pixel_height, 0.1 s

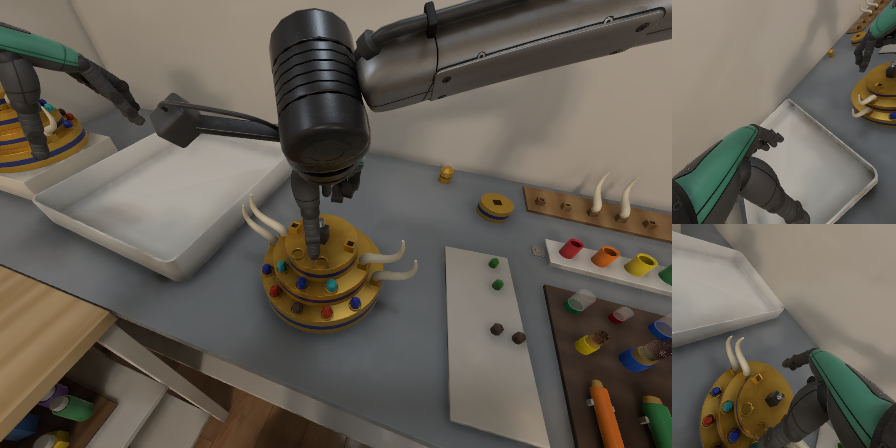R -21 258 266, 0 100 -1, 3 1 100, 96, tips 15 -12 123, 24 102 126, 6 107 125, -10 40 68, -22 39 62. L -326 182 346, 0 100 0, -57 0 -82, 96, tips 15 12 123, 21 -106 124, 4 -106 125, -13 -107 122, -28 -104 102. Base. Head -3 31. Camera 405, 1 72 70, 100 -1 0

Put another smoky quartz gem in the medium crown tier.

R317215147500500500498t500508502i500499500m500497500r500500500l500500498 L090130223 B500500500
